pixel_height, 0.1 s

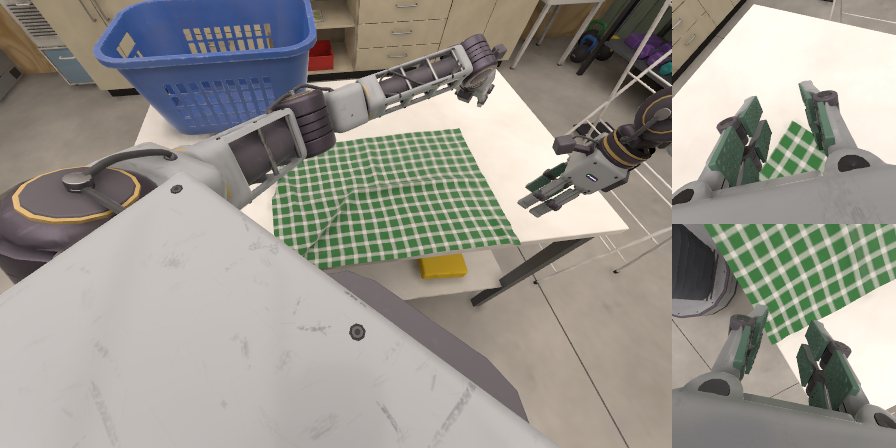R 431 455 352, -19 97 14, 61 1 79, 45. L 398 455 731, 46 67 58, 79 -1 -62, 45. Camera 609, 0 85 53, 100 0 0

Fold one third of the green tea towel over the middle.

R531202134 L470099134
